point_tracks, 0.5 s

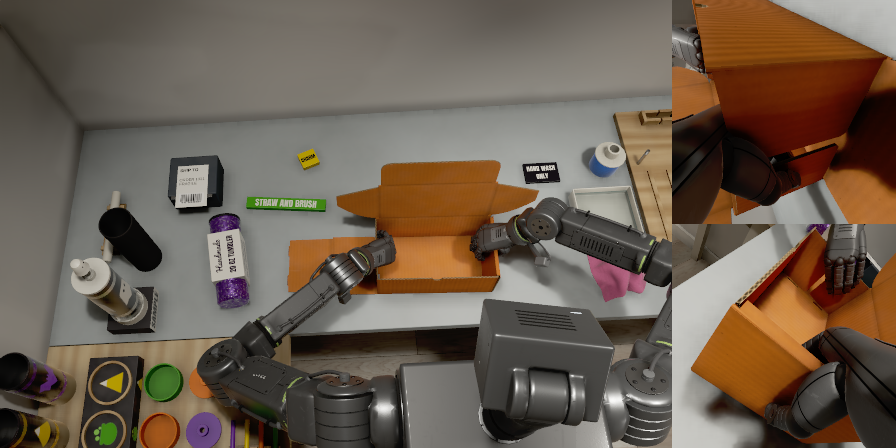R 350 73 1363, 11 42 90, -99 -1 13, 15, tips 11 25 103, 19 52 105, 4 54 104, -11 55 101, -24 55 92. L 97 50 1384, -6 -34 94, -100 6 -5, 0, tips 12 -32 103, 17 -41 105, 3 -42 103, -11 -42 101, -23 -41 91. Base. Camera 2113, -5 -42 -91
0: (494.2, 233.7, 1.254)
1: (495.3, 254.9, 1.360)
2: (479.5, 254.6, 1.365)
3: (0.011, 0.025, 0.103)
4: (0.019, 0.052, 0.105)
5: (0.004, 0.054, 0.104)
6: (-0.011, 0.055, 0.101)
7: (-0.024, 0.055, 0.092)
10: (383.9, 265.4, 1.272)
11: (372.3, 244.8, 1.384)
12: (380.8, 244.3, 1.385)
13: (0.012, -0.032, 0.103)
14: (0.017, -0.041, 0.105)
15: (0.003, -0.042, 0.103)
16: (-0.011, -0.042, 0.101)
17: (-0.023, -0.041, 0.091)
base: (0.000, 0.000, 0.000)

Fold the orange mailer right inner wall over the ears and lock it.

0: (497.5, 233.6, 1.254)
1: (497.2, 254.8, 1.361)
2: (480.6, 254.3, 1.365)
3: (0.013, 0.022, 0.104)
4: (0.018, 0.052, 0.105)
5: (0.004, 0.051, 0.104)
6: (-0.011, 0.052, 0.102)
7: (-0.023, 0.050, 0.092)
10: (383.3, 265.2, 1.276)
11: (371.7, 244.9, 1.388)
12: (380.2, 244.4, 1.389)
13: (0.020, -0.062, 0.086)
14: (0.016, -0.024, 0.096)
15: (0.004, -0.038, 0.101)
16: (-0.010, -0.038, 0.100)
base: (0.000, 0.000, 0.001)
